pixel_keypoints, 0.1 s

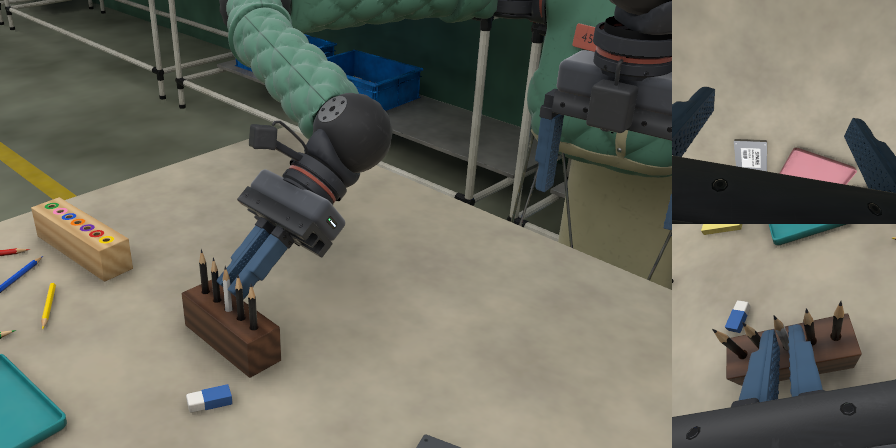R -106 62 790, -59 78 -19, -68 -36 64, 10. L 249 -27 687, 0 87 49, 78 31 -55, 110. Camera 512, 0 -87 -49

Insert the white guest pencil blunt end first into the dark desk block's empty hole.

R470453501 L793265500840486500703426500
